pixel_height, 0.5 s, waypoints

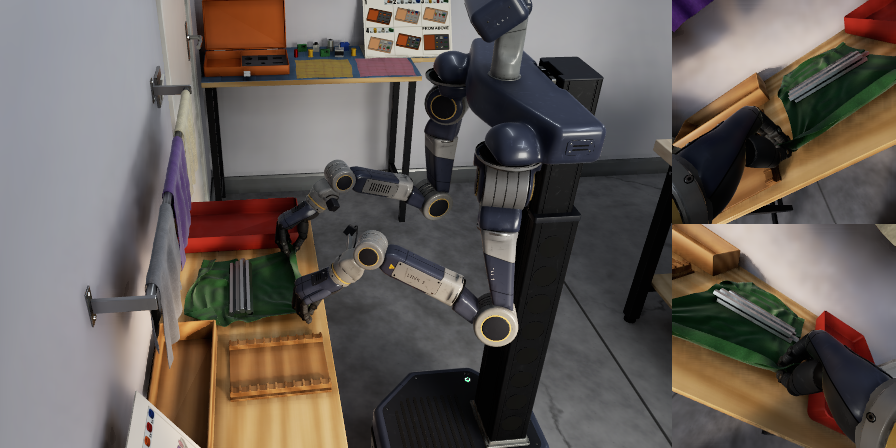R -103 1012 1435, -7 98 -17, -99 -9 -12, 0, tips 14 44 122, 21 53 126, 4 52 125, -13 50 120, -27 49 109. L -49 1006 1200, -10 98 15, 99 8 11, 0, tips 13 -43 124, 22 -49 125, 4 -50 126, -12 -47 121, -28 -49 109. Base. Camera 1057, 1 54 84, 100 -1 0

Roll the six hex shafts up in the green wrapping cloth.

R294257023500501499500t503516493i499487495m500496498r500501500l500500500 L313316026500500498500t503488496i498509496m500504499r500499500l500500500 B500500500
